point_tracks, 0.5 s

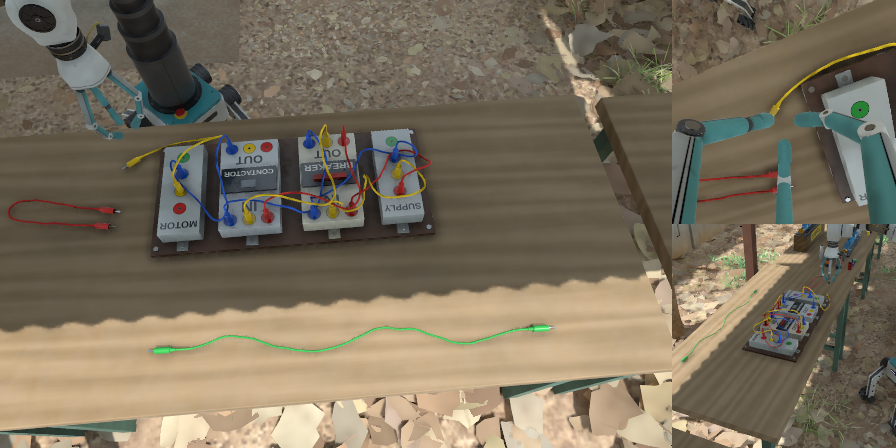R -440 -203 953, 3 45 89, 69 64 -34, 25, tips 0 -19 200, 16 10 200, -16 10 200. Base. Camera 876, -2 -44 -90
0: (94.0, 83.4, 0.846)
1: (117.0, 118.9, 0.960)
2: (128.6, 131.2, 0.945)
3: (0.000, -0.019, 0.200)
4: (0.016, 0.010, 0.200)
5: (-0.016, 0.010, 0.200)
base: (0.000, 0.000, 0.000)

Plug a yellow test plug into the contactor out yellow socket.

0: (106.5, 102.6, 0.905)
1: (126.2, 133.7, 1.020)
2: (137.7, 145.4, 1.005)
